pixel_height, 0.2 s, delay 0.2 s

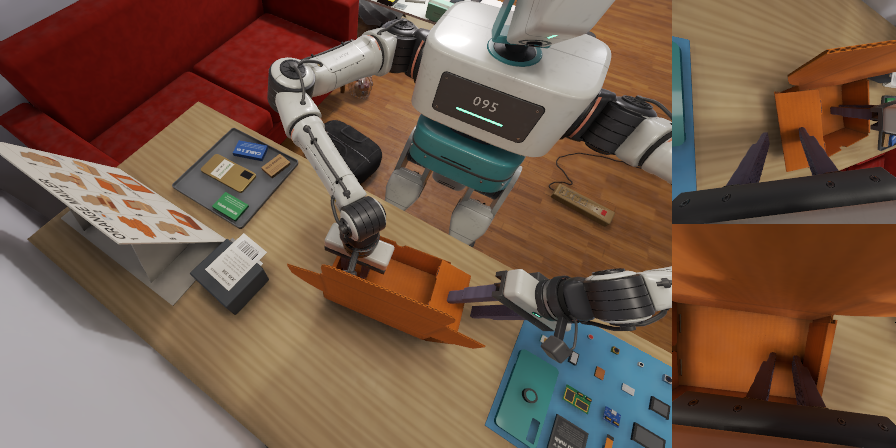R 43 720 259, 0 100 0, -91 0 41, 30. L 262 650 165, -43 88 18, -81 -47 34, 55. Base. Camera 735, 0 88 48, 100 0 0

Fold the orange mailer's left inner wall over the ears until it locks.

R354274000500499500499 L444296088501500503497 B500500500
